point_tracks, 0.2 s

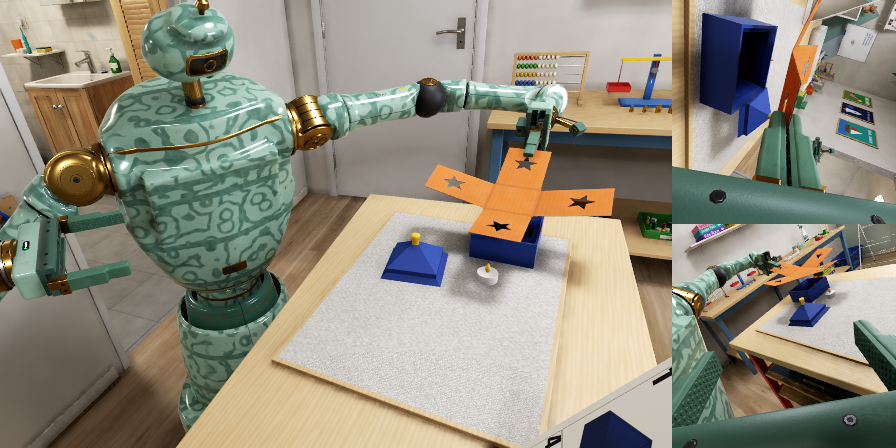R -315 26 641, 91 -21 36, 41 59 -70, 110. L 422 -153 969, -45 71 -55, -22 -68 -70, 1. Base. Camera 533, -8 -87 -49
0: (19.9, 260.5, 0.597)
1: (114.0, 215.1, 0.686)
2: (120.0, 270.5, 0.595)
10: (538.8, 121.1, 1.035)
11: (528.5, 149.2, 0.962)
12: (527.7, 156.7, 0.976)
base: (0.000, 0.000, 0.000)

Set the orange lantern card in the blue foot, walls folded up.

0: (19.8, 260.8, 0.597)
1: (113.9, 215.3, 0.686)
2: (119.9, 270.8, 0.595)
10: (533.9, 130.6, 1.039)
11: (523.9, 162.2, 0.970)
12: (523.3, 168.9, 0.985)
